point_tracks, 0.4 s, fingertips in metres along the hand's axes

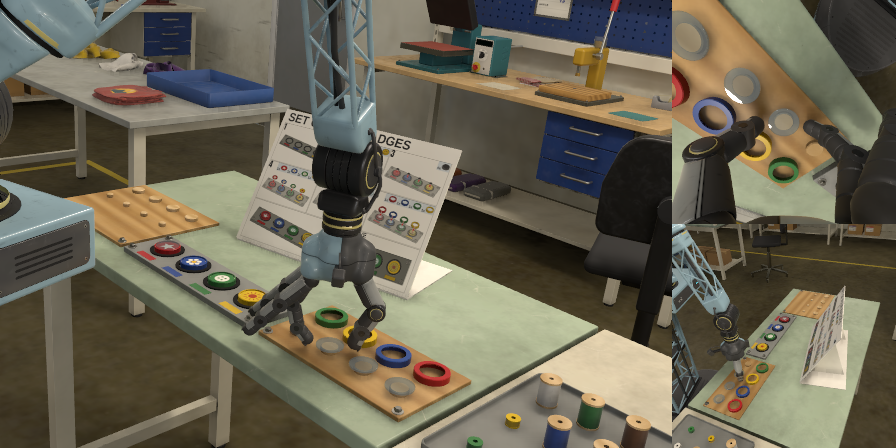R -8 173 1233, -9 94 34, -99 -11 3, 53, tips 0 -39 176, 30 124 157, 0 37 178, -30 125 157. Camera 615, 9 -94 -34
0: (336.9, 263.2, 1.192)
1: (353.0, 335.8, 1.232)
2: (307.0, 330.6, 1.234)
3 thumb: (0.000, -0.039, 0.176)
4 index: (0.030, 0.124, 0.157)
5 middle: (0.000, 0.037, 0.178)
6 ring: (-0.030, 0.125, 0.157)

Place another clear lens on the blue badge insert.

0: (336.7, 267.3, 1.194)
1: (352.9, 339.6, 1.234)
2: (306.8, 334.4, 1.236)
5 middle: (0.000, 0.036, 0.178)
